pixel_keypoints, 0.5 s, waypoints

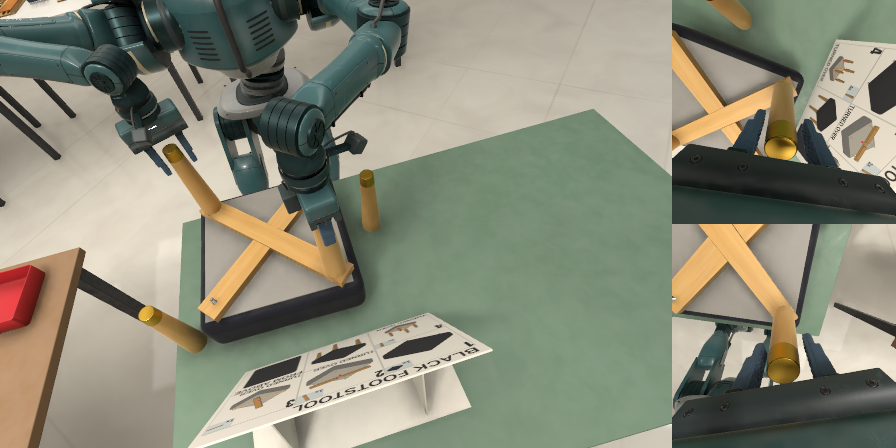R -335 -132 716, 15 56 81, -81 54 -23, 48. L -22 3 568, 14 56 82, 35 74 -57, 48. Base. Camera 752, -14 -56 -81

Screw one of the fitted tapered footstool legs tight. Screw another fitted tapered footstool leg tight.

R309337500346391517341423483 L473430499506502524467500477
